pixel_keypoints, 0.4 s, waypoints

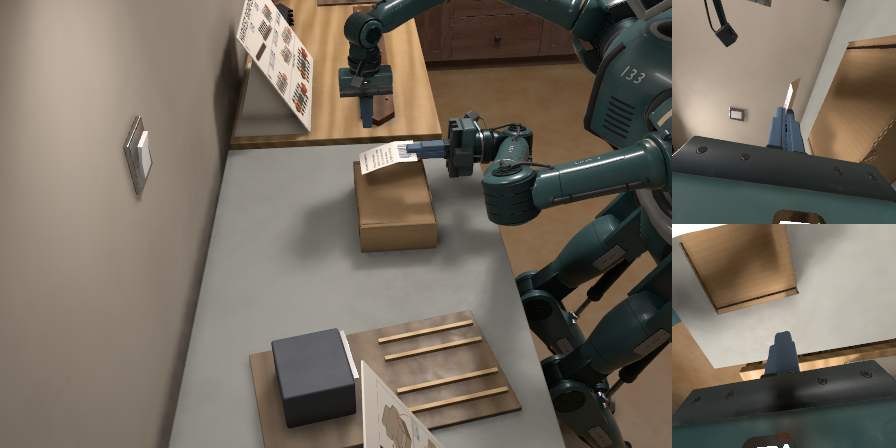R 68 -224 1545, 7 78 62, -100 6 3, 0. L 152 -146 1412, -100 6 -1, 4 79 62, 0. Base. Camera 927, -5 -78 -62

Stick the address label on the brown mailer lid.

R528271500534345500525346500 L636377509578389509578376509 B500500500
